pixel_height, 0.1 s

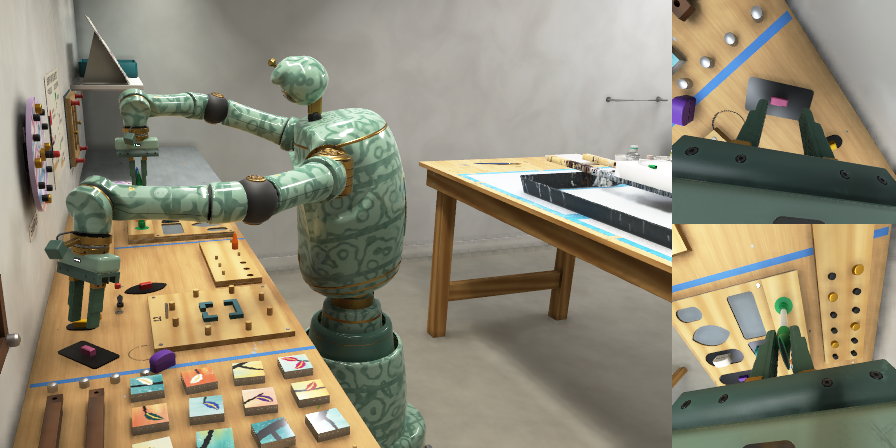R -540 393 1702, 0 100 0, -95 -1 -33, 16. L -436 486 1016, -11 98 -18, -85 1 53, 40. Base. Camera 557, 1 28 96, 100 -3 0

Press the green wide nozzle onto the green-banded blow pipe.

R138181164500500500485 L086327053500500500500 B500500500
